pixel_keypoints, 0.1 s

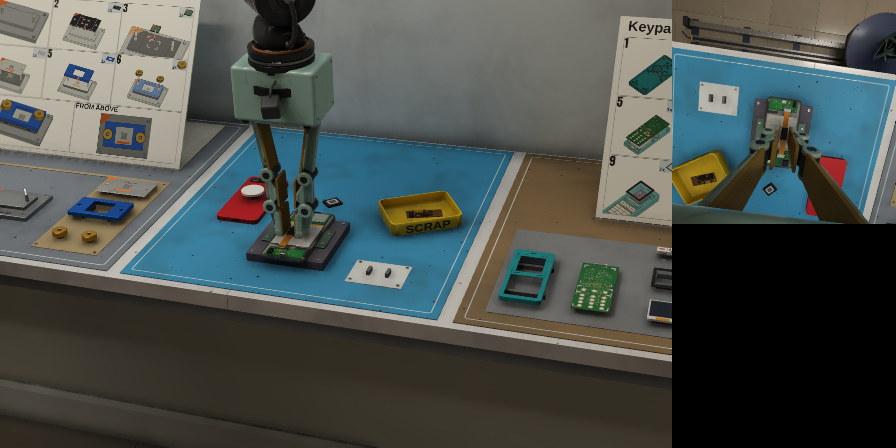R -63 -8 1606, 4 88 47, -95 -12 30, 18. Camera 796, -4 -88 -47

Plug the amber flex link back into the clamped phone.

R450376500471493499440487501
